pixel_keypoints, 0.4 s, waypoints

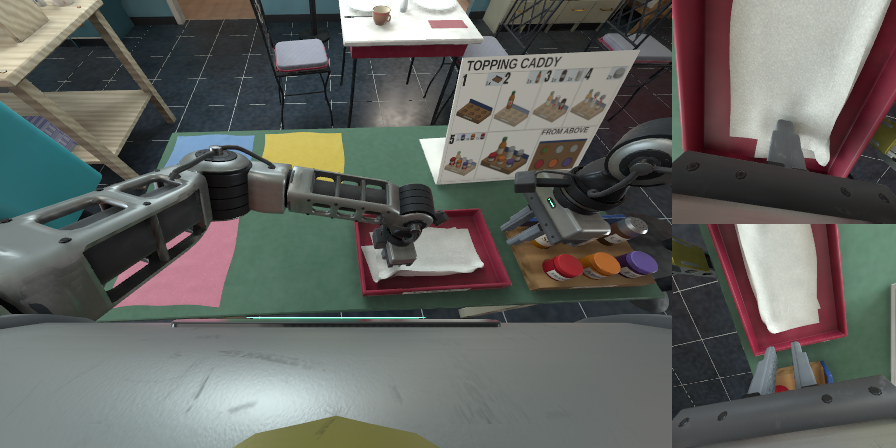R 345 18 437, -7 48 88, -4 -88 47, 20. L 122 72 540, 0 47 88, 8 88 -47, 0. Base. Head 0 62. Camera 531, 0 -47 -88

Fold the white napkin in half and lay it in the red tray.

R736460502 L562502517550541514550529514 B500500500
